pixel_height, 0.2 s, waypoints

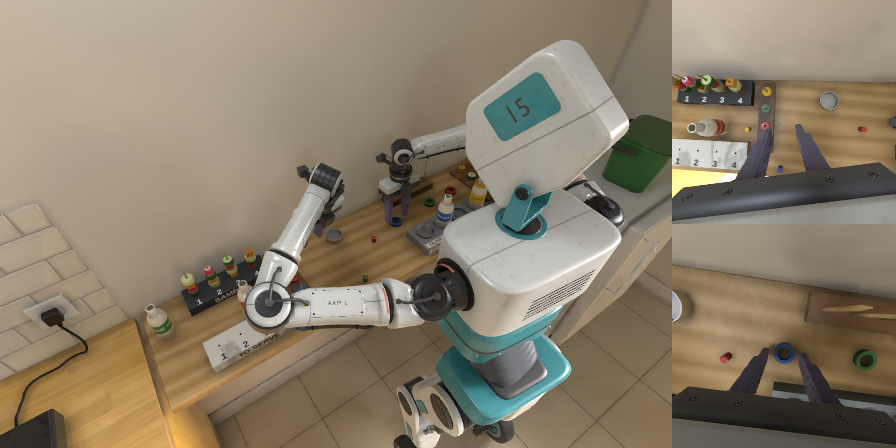R 163 915 935, 0 100 0, 85 0 53, 56. L -104 775 719, -22 95 22, 73 1 68, 42. Base. Camera 921, -3 71 70, 100 4 0

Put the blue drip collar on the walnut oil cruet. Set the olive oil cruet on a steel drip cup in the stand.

R395215006501499500500 L257255146501473503500 B500500500
